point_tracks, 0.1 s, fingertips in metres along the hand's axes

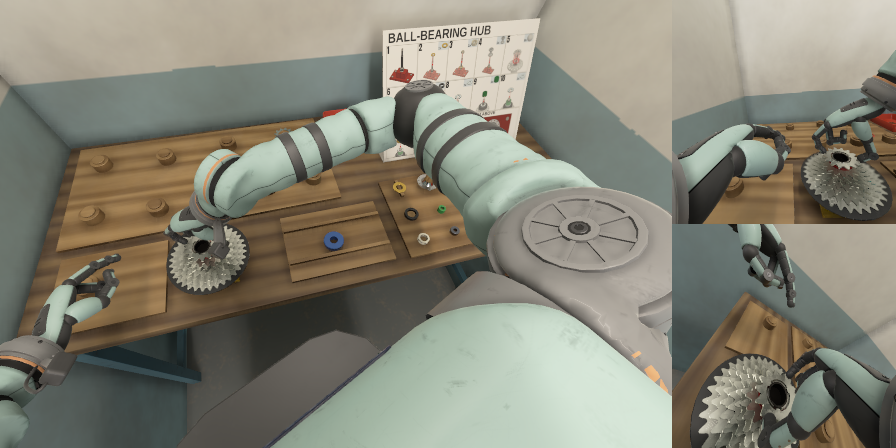R -246 40 535, -5 57 82, -98 -17 7, 34, tips 13 7 94, 13 71 95, 5 38 53. L -317 100 441, 43 -6 90, 60 77 -23, 0, tips 27 -66 80, 24 -92 102, 4 -34 54. Base. Camera 578, 5 -54 -84
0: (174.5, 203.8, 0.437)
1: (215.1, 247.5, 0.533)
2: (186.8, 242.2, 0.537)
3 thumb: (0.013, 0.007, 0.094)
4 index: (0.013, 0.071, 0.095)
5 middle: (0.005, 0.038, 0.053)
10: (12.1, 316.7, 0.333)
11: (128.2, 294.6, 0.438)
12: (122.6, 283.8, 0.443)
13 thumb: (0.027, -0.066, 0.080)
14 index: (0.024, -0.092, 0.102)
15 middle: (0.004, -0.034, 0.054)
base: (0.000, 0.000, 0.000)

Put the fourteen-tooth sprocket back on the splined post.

0: (175.2, 204.7, 0.438)
1: (210.9, 247.5, 0.535)
2: (190.7, 243.5, 0.537)
3 thumb: (0.013, 0.015, 0.094)
4 index: (0.014, 0.063, 0.094)
14 index: (0.024, -0.091, 0.102)
